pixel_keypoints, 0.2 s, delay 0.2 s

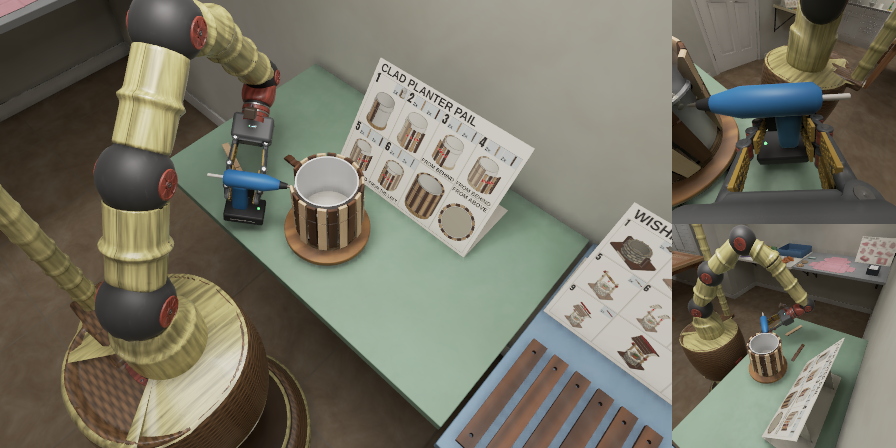R -212 -70 1097, -14 99 -7, -98 -15 -10, 49. Base. Camera 1001, 0 -55 -83

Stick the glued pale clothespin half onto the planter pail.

R415377502424457502391450502 B500500500
